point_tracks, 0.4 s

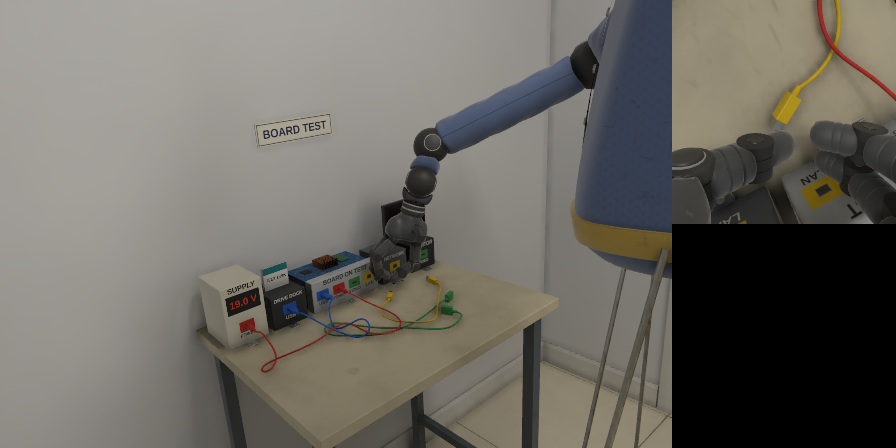R 151 141 1325, -24 94 23, -94 -16 -31, 13, tips 0 -3 171, 15 27 160, -15 36 179. Base. Camera 585, -10 -95 -29
0: (404.4, 233.8, 1.297)
1: (397.6, 277.2, 1.330)
2: (386.4, 275.6, 1.319)
3: (0.000, -0.003, 0.171)
4: (0.015, 0.027, 0.160)
5: (-0.015, 0.036, 0.179)
base: (0.000, 0.000, 0.000)

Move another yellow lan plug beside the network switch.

0: (405.5, 235.8, 1.293)
1: (398.0, 279.1, 1.325)
2: (388.1, 277.7, 1.316)
3: (0.000, 0.001, 0.170)
5: (-0.015, 0.036, 0.178)
